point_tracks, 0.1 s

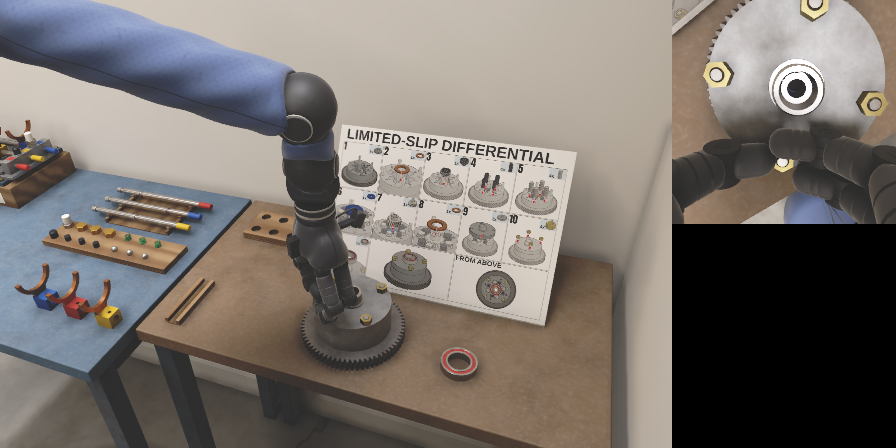R -20 133 933, 6 82 57, 50 47 -72, 3, tips 0 -17 159, 15 -1 154, -15 17 161. Base. Camera 1524, -6 -82 -57
0: (317.8, 245.5, 0.864)
1: (319.8, 299.0, 0.941)
2: (326.6, 307.0, 0.924)
3: (0.000, -0.017, 0.159)
4: (0.015, -0.001, 0.154)
5: (-0.015, 0.017, 0.161)
base: (0.000, 0.000, 0.000)

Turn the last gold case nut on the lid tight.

0: (317.0, 233.1, 0.849)
1: (317.2, 286.2, 0.931)
2: (328.0, 298.7, 0.905)
3: (0.000, -0.024, 0.159)
4: (0.015, 0.013, 0.156)
5: (-0.015, 0.025, 0.161)
